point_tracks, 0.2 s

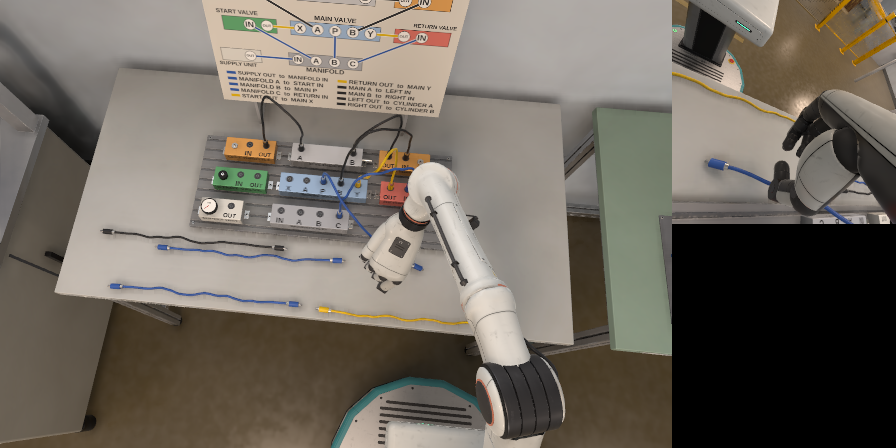R 128 94 1182, -8 15 99, -45 88 -17, 7, tips 24 46 155, 25 88 157, 9 61 105, -14 57 94, -30 56 84. Base. Camera 1230, 0 -32 -95
0: (398.9, 258.2, 1.064)
1: (390.9, 257.1, 1.184)
2: (386.0, 267.3, 1.180)
3: (0.024, 0.046, 0.155)
4: (0.025, 0.088, 0.157)
5: (0.009, 0.061, 0.105)
6: (-0.014, 0.057, 0.094)
7: (-0.030, 0.056, 0.084)
base: (0.000, 0.000, 0.000)

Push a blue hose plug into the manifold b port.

0: (413.2, 249.0, 1.078)
1: (403.3, 254.1, 1.198)
2: (400.2, 264.4, 1.190)
4: (0.025, 0.087, 0.156)
5: (0.009, 0.062, 0.105)
6: (-0.014, 0.058, 0.094)
7: (-0.030, 0.056, 0.085)
